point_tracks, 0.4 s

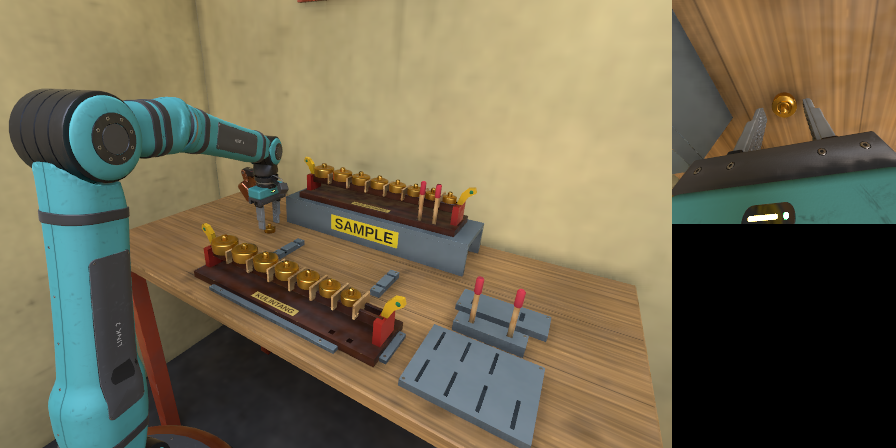R -207 -6 1102, -2 91 41, -56 33 -76, 52. Base. Camera 479, 1 -91 -41
0: (266.0, 184.1, 1.052)
1: (276.3, 217.5, 1.129)
2: (260.0, 225.0, 1.074)
base: (0.000, 0.000, 0.000)

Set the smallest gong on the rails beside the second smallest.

0: (266.3, 189.7, 1.059)
1: (276.5, 222.4, 1.136)
2: (260.3, 230.2, 1.081)
